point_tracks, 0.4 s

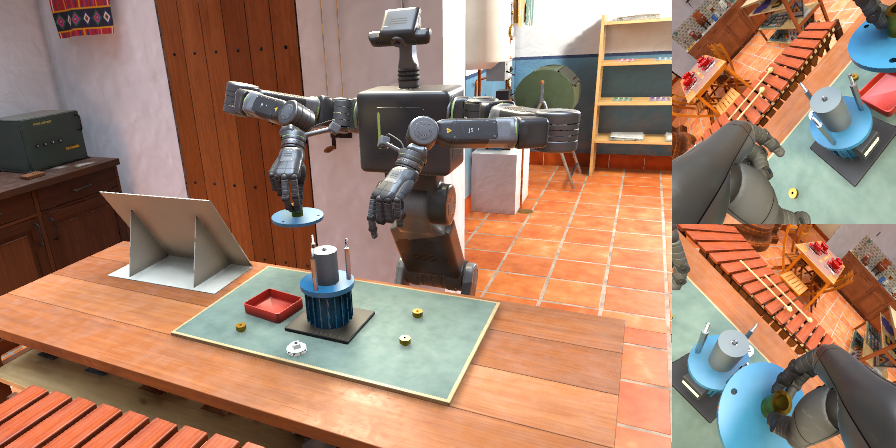R -96 -47 1347, 7 94 33, -26 34 -91, 18, tips 15 29 124, 24 62 126, 6 63 125, -10 43 56, -22 42 51. L 116 7 1252, 5 93 35, 73 -28 62, 47, tips 15 -4 125, 15 -88 125, 6 -43 74, -10 -40 66, -21 -39 60. Base. Camera 1519, -7 -94 -33
0: (290.6, 155.4, 1.307)
1: (298.1, 201.4, 1.364)
2: (293.0, 206.1, 1.329)
3: (0.015, 0.029, 0.124)
4: (0.024, 0.062, 0.126)
5: (0.006, 0.063, 0.125)
6: (-0.010, 0.043, 0.056)
7: (-0.022, 0.042, 0.051)
10: (385.2, 175.3, 1.210)
11: (396.1, 222.2, 1.273)
12: (376.3, 230.5, 1.231)
13: (0.015, -0.004, 0.125)
14: (0.015, -0.088, 0.125)
15: (0.006, -0.043, 0.074)
16: (-0.010, -0.040, 0.066)
17: (-0.021, -0.039, 0.060)
base: (0.000, 0.000, 0.000)

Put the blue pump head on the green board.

0: (279.4, 175.6, 1.387)
1: (286.0, 219.1, 1.438)
2: (282.2, 222.1, 1.417)
3: (0.018, 0.052, 0.116)
4: (0.022, 0.049, 0.122)
5: (0.006, 0.053, 0.120)
6: (-0.011, 0.044, 0.055)
7: (-0.021, 0.041, 0.051)
10: (343.3, 172.8, 1.202)
11: (355.2, 219.5, 1.269)
12: (333.2, 227.6, 1.229)
15: (0.006, -0.044, 0.074)
17: (-0.021, -0.039, 0.059)
